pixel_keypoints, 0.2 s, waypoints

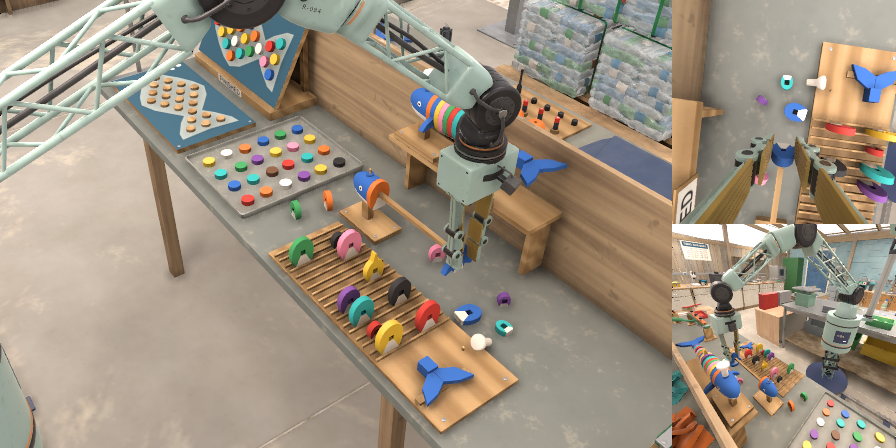R 249 56 1373, 0 77 63, -81 37 -45, 36. Base. Camera 1027, 0 -77 -63

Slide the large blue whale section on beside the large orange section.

R622455515623521513606534516 B500500498
